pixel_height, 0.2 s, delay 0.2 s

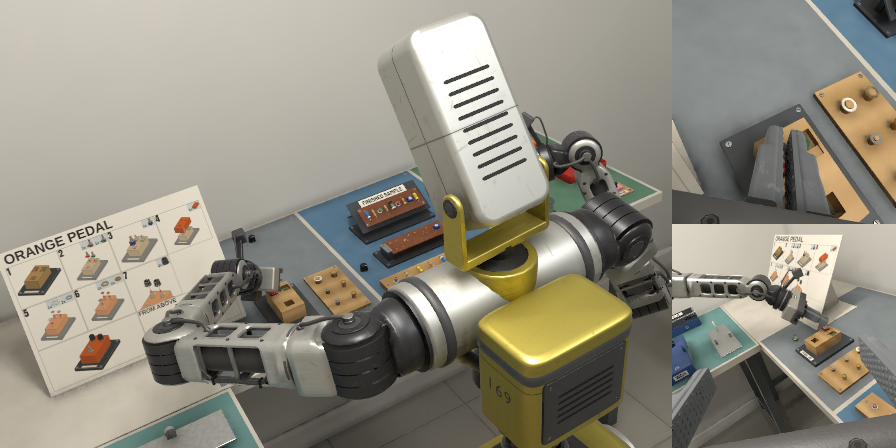R 145 676 1147, -97 23 2, 2 3 100, 110. L -267 905 1242, 18 64 74, 97 0 -23, 4. Base. Camera 982, -7 53 84, 99 14 0

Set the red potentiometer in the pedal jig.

R465186307 L269281073500500500496
